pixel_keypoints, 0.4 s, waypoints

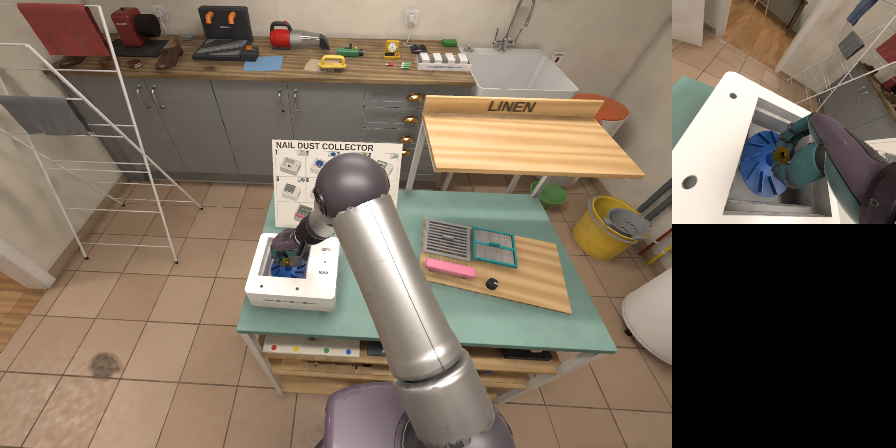R -149 115 932, -1 65 76, -94 -26 21, 19, tips 16 29 124, 24 62 125, 6 63 125, -10 41 58, -21 40 53. Base. Camera 845, 0 -64 -76

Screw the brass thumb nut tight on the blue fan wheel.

R445519501453558498449551503t501520494i498492497m500494498r499502498l500501498 B500500500
